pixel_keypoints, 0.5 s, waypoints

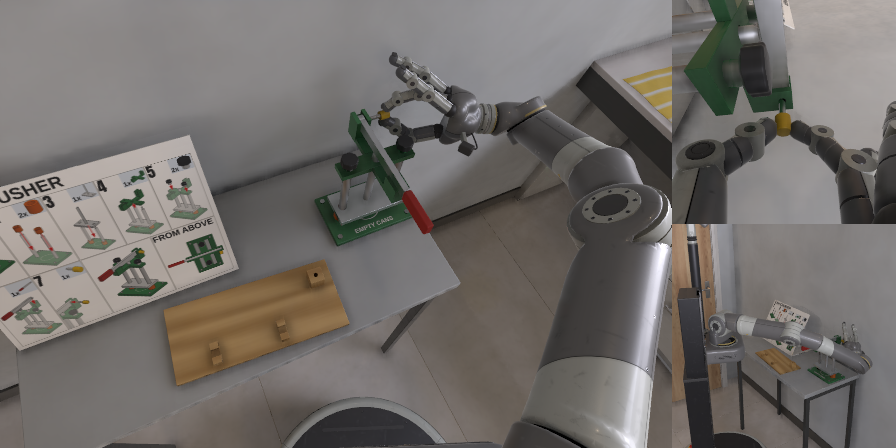R 111 -221 801, -100 -4 -5, 6 -62 -78, 11, tips 0 -19 175, 30 108 170, 0 15 178, -30 98 176. Base. Camera 804, 7 -49 -87

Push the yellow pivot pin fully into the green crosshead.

R605342495547344490548331501t500522490i500500500m500466482 B500500500
